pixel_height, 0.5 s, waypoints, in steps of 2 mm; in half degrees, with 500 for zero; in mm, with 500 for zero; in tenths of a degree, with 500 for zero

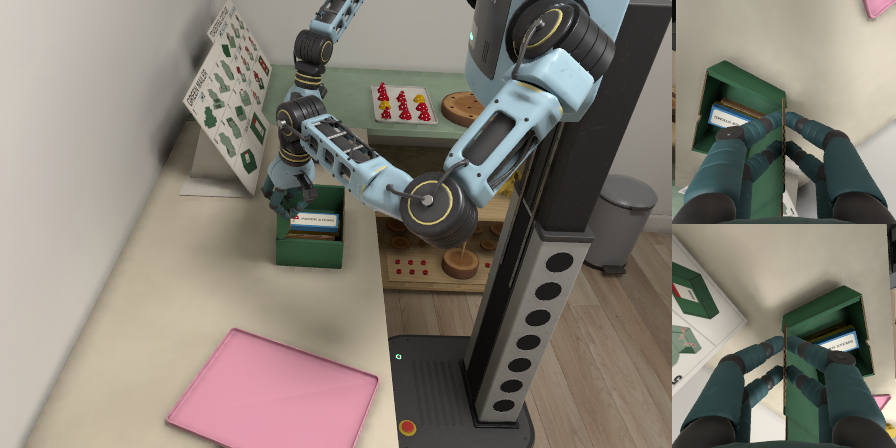R -64 619 1153, -16 97 -18, 86 4 -50, 0, tips 19 -5 130, 19 8 129, -19 7 129, -19 -6 129. L -71 621 881, -14 97 18, -88 -4 -47, 0, tips 19 6 130, 19 -7 131, -19 -7 131, -19 6 130. Base. Camera 1558, 3 60 80, 100 -5 0

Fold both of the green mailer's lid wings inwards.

R303144468496548505501t500515492i500477487m500478487r500522487 L293204467504452505500t500482490i500527483m500528482r500475483 B500500500
